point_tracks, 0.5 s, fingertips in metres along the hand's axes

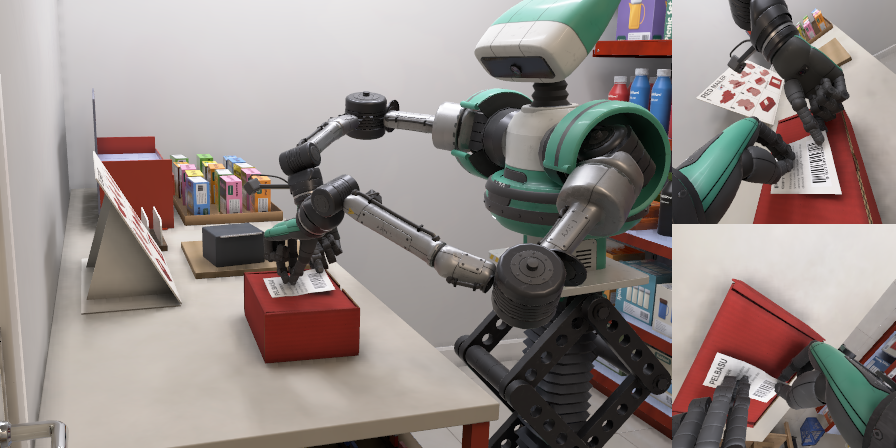R -30 84 1420, 23 67 -70, 8 70 71, 0, tips 16 42 124, 17 51 125, 6 45 63, -10 43 56, -22 42 51. L -80 93 1376, -14 92 37, 61 37 -70, 0, tips 15 -42 124, 24 -50 125, 6 -50 125, -10 -42 60, -21 -41 54. Base. Camera 1379, 1 -98 -22
0: (305.3, 224.4, 1.504)
1: (318.3, 264.9, 1.413)
2: (319.3, 272.1, 1.427)
3 thumb: (0.016, 0.042, 0.124)
4 index: (0.017, 0.051, 0.125)
5 middle: (0.006, 0.045, 0.063)
6 ring: (-0.010, 0.043, 0.056)
7 little: (-0.022, 0.042, 0.051)
10: (298.4, 212.9, 1.332)
11: (293.5, 277.4, 1.369)
12: (287.1, 272.7, 1.383)
13 thumb: (0.015, -0.042, 0.124)
14 index: (0.024, -0.050, 0.125)
15 middle: (0.006, -0.050, 0.125)
16 ring: (-0.010, -0.042, 0.060)
17 little: (-0.021, -0.041, 0.054)
base: (0.000, 0.000, 0.000)

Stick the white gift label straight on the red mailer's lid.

0: (305.3, 224.4, 1.504)
1: (318.3, 264.8, 1.413)
2: (319.4, 272.0, 1.427)
3 thumb: (0.020, 0.062, 0.115)
4 index: (0.020, 0.033, 0.116)
6 ring: (-0.010, 0.044, 0.055)
7 little: (-0.021, 0.041, 0.052)
10: (298.8, 226.4, 1.337)
11: (293.8, 290.3, 1.375)
12: (287.4, 285.4, 1.389)
13 thumb: (0.017, -0.059, 0.117)
14 index: (0.022, -0.041, 0.122)
15 middle: (0.005, -0.042, 0.120)
17 little: (-0.021, -0.040, 0.054)
